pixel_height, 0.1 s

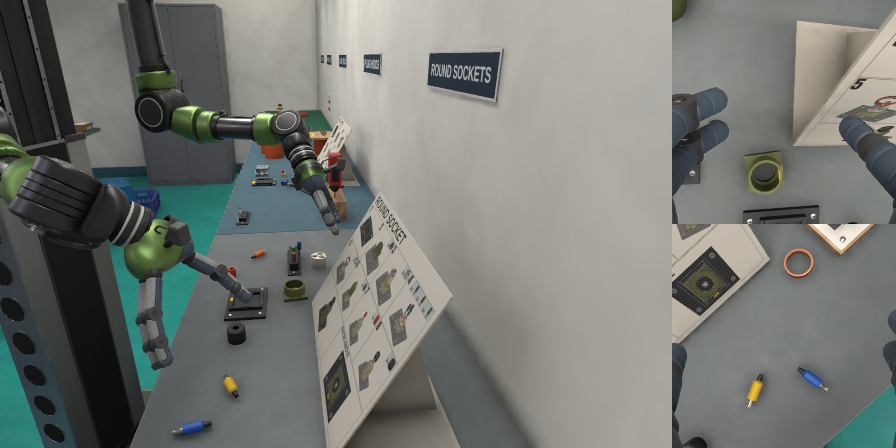R -177 331 476, 51 83 -25, -52 6 -85, 126, tips 0 -75 146, 12 74 147, -12 74 147. L -9 353 888, 41 91 -11, 5 -15 -99, 73, tips 0 46 145, 12 -44 147, -12 -44 147. Base. Camera 531, 0 37 93, 100 0 0

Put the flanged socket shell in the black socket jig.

R204321200500500500500 L307232160508484512501t500500500i500499500m500499500 B500500500
